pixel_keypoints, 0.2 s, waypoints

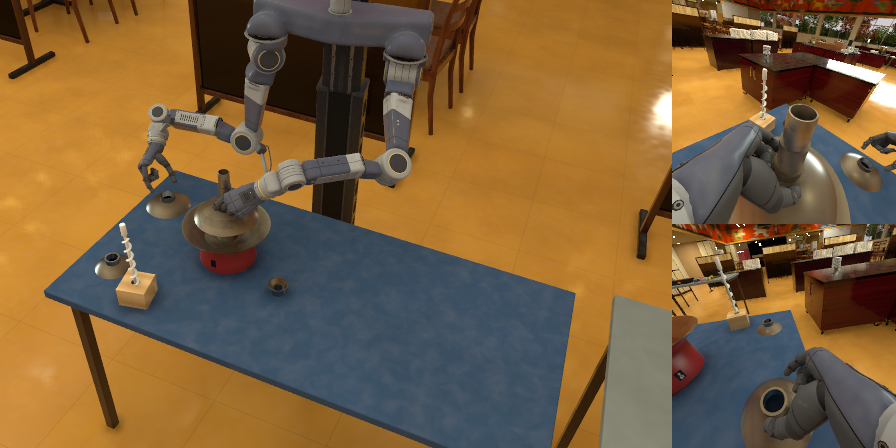R -565 -130 2071, 44 89 12, -70 42 -57, 45, tips 15 6 124, 15 87 125, 6 43 74, -10 41 66, -22 39 59. L -311 -58 1803, -48 20 85, 76 -39 52, 31, tips 15 -16 124, 15 -78 125, 6 -45 63, -10 -43 56, -22 -42 51. Base. Camera 1338, 6 -76 -64

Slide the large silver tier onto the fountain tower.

R309389500335433500318445500t500500500i500500500m500500499l500500500 L405461507396472505386479509t503473494i503527494m500500500r500500500l500500500
